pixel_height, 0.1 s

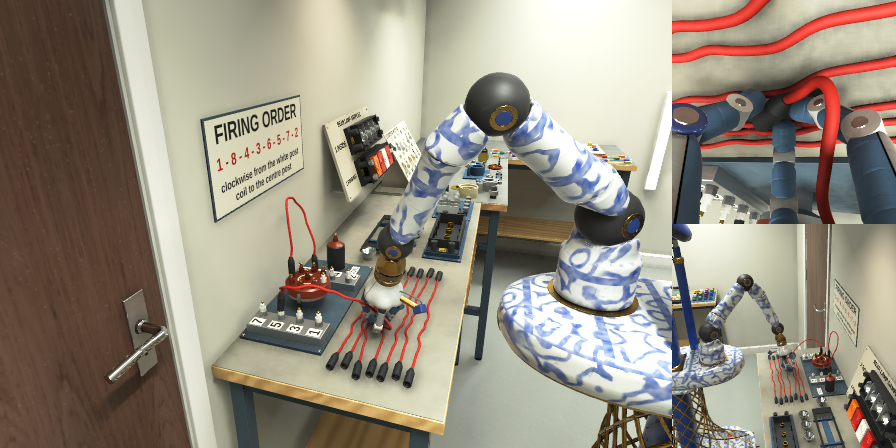R 82 604 882, -12 95 29, -92 0 -39, 16, tips 0 -24 148, 11 6 147, -10 6 147. Base. Camera 623, -1 37 93, 100 3 0

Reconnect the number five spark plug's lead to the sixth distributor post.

R375322017500500501485t500508498i499499500m501500500 B500500500
